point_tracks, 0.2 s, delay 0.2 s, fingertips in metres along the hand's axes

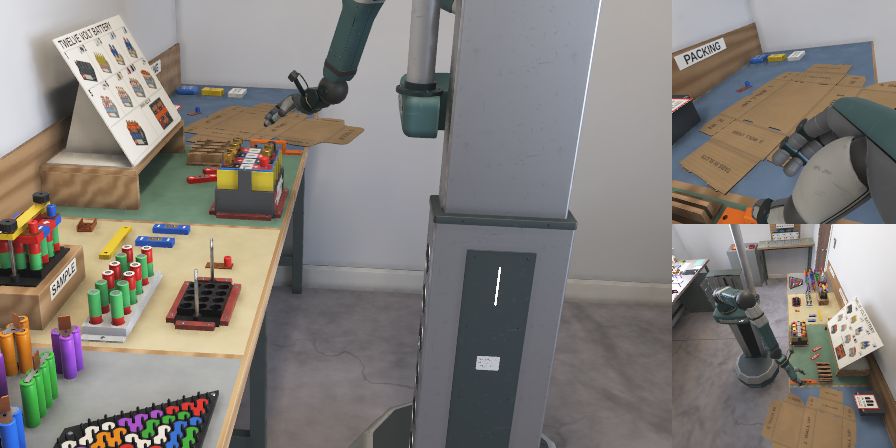R -179 -280 2074, -81 53 25, 4 -38 93, 34, tips 15 22 124, 21 72 125, 4 71 125. Base. Camera 1431, 4 -93 -37
0: (304.1, 93.3, 2.044)
1: (267.3, 121.5, 2.049)
2: (269.7, 116.4, 2.099)
3 thumb: (0.015, 0.022, 0.124)
4 index: (0.021, 0.072, 0.125)
5 middle: (0.004, 0.071, 0.125)
base: (0.000, 0.000, 0.000)

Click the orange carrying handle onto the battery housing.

0: (304.6, 106.1, 2.051)
1: (267.6, 133.7, 2.055)
2: (269.9, 128.4, 2.106)
